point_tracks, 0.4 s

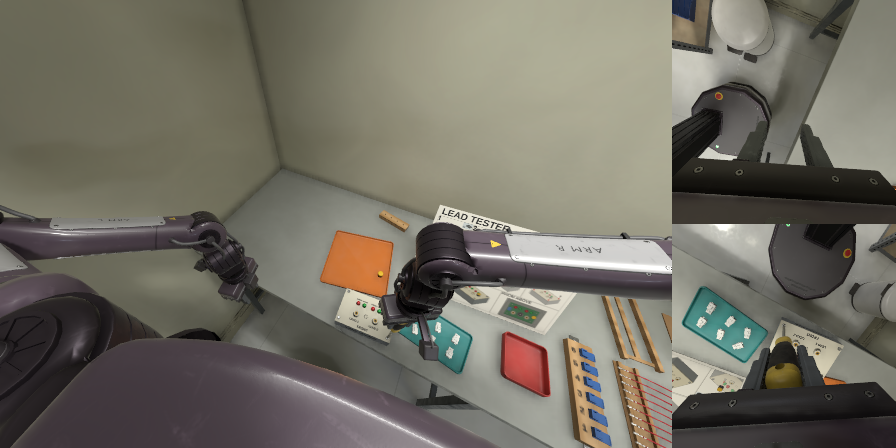R 148 232 529, 0 64 76, -99 8 -7, 33. L -260 206 677, 0 64 77, 23 -75 62, 42. Base. Head 20 50. Camera 756, 0 -64 -77
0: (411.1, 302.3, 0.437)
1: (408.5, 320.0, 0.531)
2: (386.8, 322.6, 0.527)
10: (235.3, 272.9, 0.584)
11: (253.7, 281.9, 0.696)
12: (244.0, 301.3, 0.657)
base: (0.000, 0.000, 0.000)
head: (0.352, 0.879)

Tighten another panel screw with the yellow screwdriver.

0: (411.4, 301.6, 0.434)
1: (402.1, 320.5, 0.527)
2: (393.7, 321.5, 0.525)
10: (235.0, 272.9, 0.584)
11: (253.5, 281.9, 0.696)
12: (243.8, 301.4, 0.657)
